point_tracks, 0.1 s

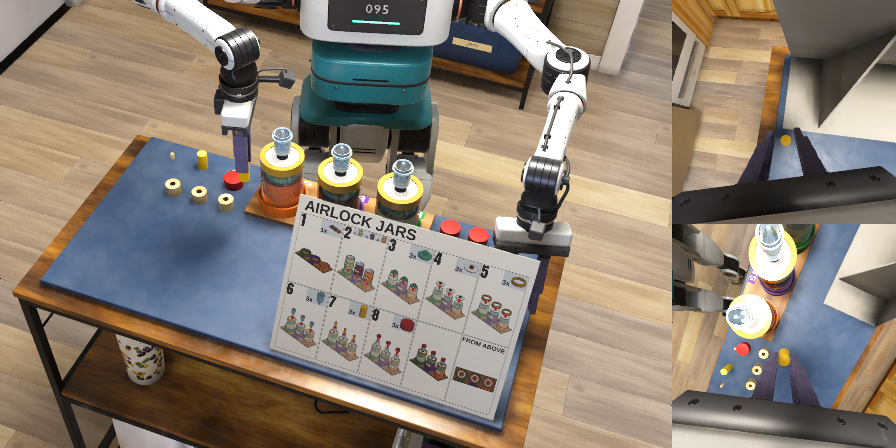R -178 -120 1627, -4 68 73, -8 72 -68, 21. L 338 148 1564, -6 89 45, -100 -8 3, 37. Base. Camera 1318, 4 -68 -73
0: (239.7, 111.4, 1.540)
1: (244.0, 153.0, 1.641)
2: (240.6, 167.4, 1.613)
10: (529.0, 246.3, 1.510)
11: (502.8, 302.2, 1.565)
12: (533.7, 304.9, 1.563)
base: (0.000, 0.000, 0.000)

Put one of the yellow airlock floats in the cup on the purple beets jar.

0: (264.5, 100.7, 1.518)
1: (267.1, 145.4, 1.616)
2: (264.8, 156.2, 1.595)
10: (528.9, 246.2, 1.510)
11: (502.6, 302.1, 1.565)
12: (533.5, 304.8, 1.563)
